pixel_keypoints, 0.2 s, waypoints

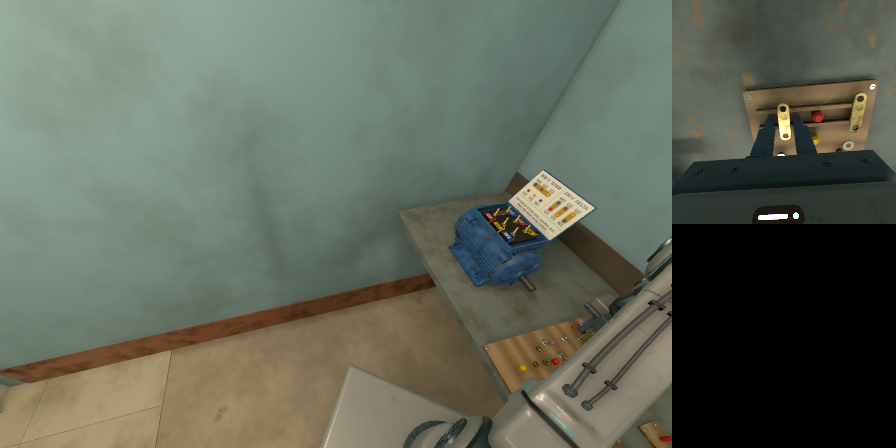R 692 303 716, 0 69 73, 24 71 -67, 23. Base. Camera 749, 0 -69 -73

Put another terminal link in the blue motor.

R793628473752652466759663487 B501500499
